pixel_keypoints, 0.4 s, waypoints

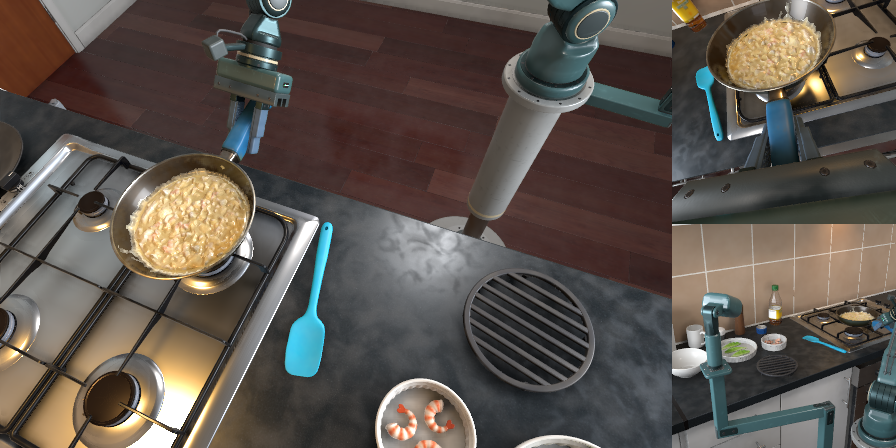R -154 -134 661, -25 91 34, -90 -34 26, 29. Camera 601, -6 -50 -86

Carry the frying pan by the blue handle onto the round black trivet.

R507278440500401439488397426
